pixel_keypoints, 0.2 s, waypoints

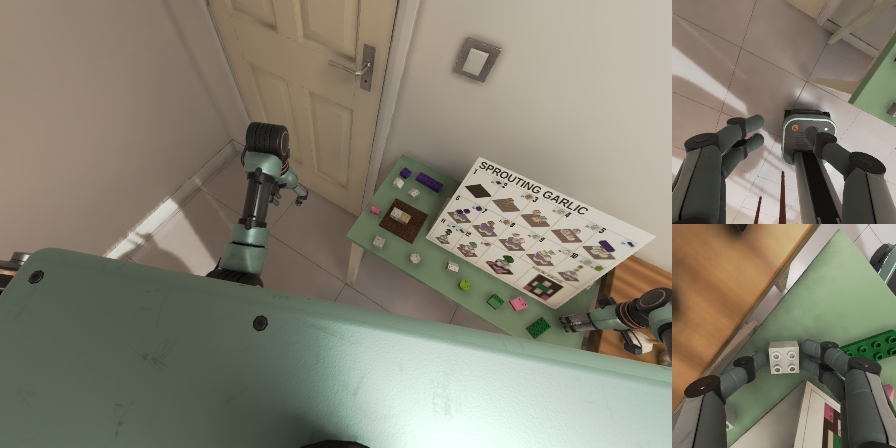R 685 279 751, 0 43 90, -98 16 -8, 38, tips 0 -28 145, 12 27 146, -12 27 146. L -139 -68 751, 0 43 90, 98 17 -8, 44, tips 0 31 146, 12 -30 147, -12 -30 147. Base. Camera 1561, 0 -43 -90

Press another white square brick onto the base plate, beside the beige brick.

R778637500745642499730647500t500506500i500495500m500493500 L443425500463466499438460500t500500500i500500500m500500500 B500500500
